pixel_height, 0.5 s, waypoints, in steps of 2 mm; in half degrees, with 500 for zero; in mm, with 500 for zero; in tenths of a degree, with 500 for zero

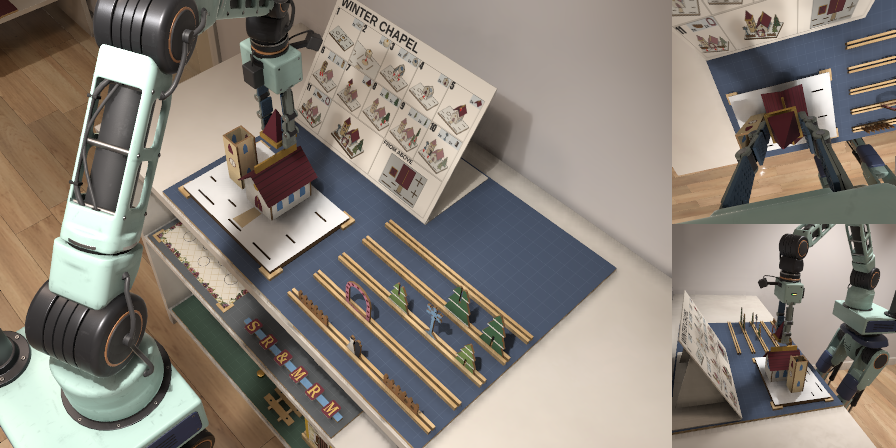R -108 896 973, 1 100 0, 68 -1 -73, 48. Base. Camera 1914, 0 77 64, 100 0 0

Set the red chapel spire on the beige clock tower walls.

R238119504501503501490 B500500500
